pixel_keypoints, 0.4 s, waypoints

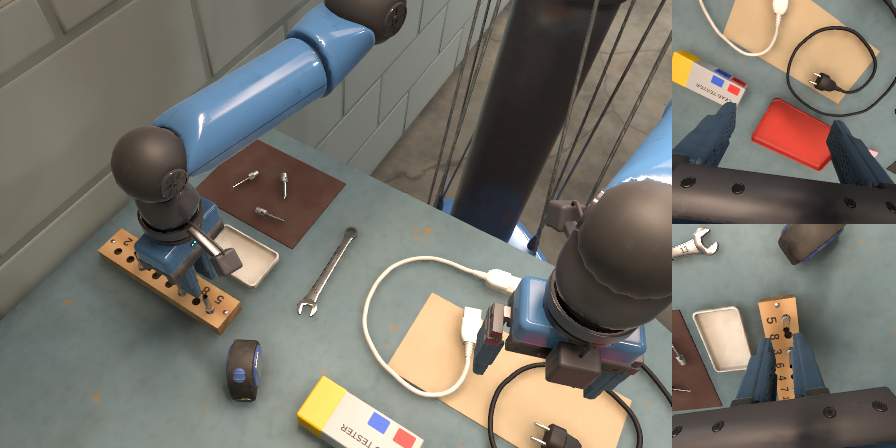R -182 71 733, 0 58 81, -50 70 -50, 20. L 193 139 537, -1 58 82, 97 19 -12, 94. Base. Camera 745, 1 -58 -82

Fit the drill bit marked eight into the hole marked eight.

R353551579380603567361635569 L744630500 B500500500
